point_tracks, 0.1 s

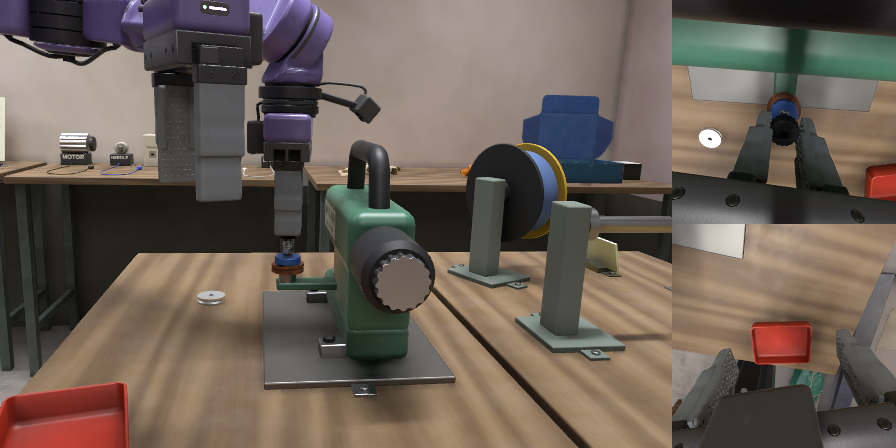R -102 -36 415, -3 98 19, 49 18 -85, 94. L -55 -2 661, -3 98 19, 2 19 -98, 25. Base. Camera 262, 3 -98 -19
0: (191.6, -2.1, 0.392)
1: (174.7, 165.2, 0.464)
2: (220.2, 182.2, 0.367)
10: (288.9, 115.2, 0.638)
11: (286.3, 224.7, 0.639)
12: (288.7, 217.4, 0.683)
base: (0.000, 0.000, 0.000)

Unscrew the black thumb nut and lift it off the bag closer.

0: (191.1, -2.4, 0.392)
1: (174.4, 165.0, 0.464)
2: (219.9, 181.8, 0.367)
10: (288.1, 115.3, 0.638)
11: (291.4, 222.6, 0.652)
12: (282.4, 219.7, 0.668)
